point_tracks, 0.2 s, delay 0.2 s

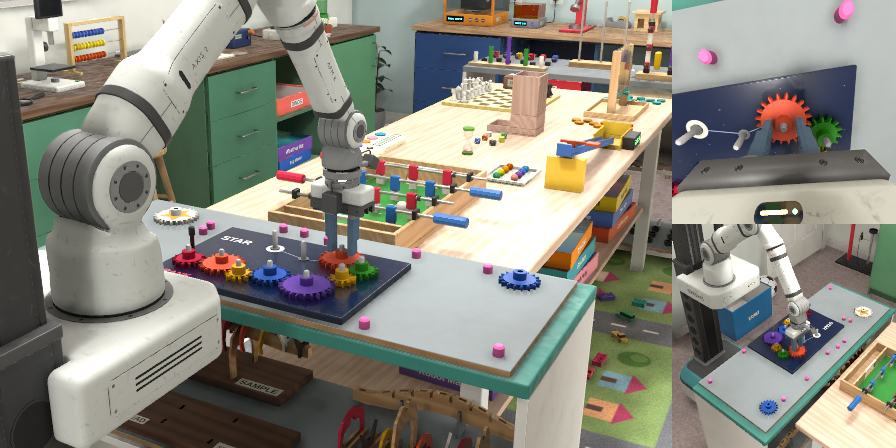R 12 41 1600, 0 94 34, 84 18 -51, 33. Base. Camera 637, 0 -94 -34
0: (341.3, 183.4, 1.560)
1: (329.4, 242.6, 1.614)
2: (353.4, 248.2, 1.587)
base: (0.000, 0.000, 0.000)

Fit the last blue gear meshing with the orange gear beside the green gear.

0: (350.8, 159.6, 1.542)
1: (338.4, 220.3, 1.597)
2: (362.8, 225.5, 1.570)
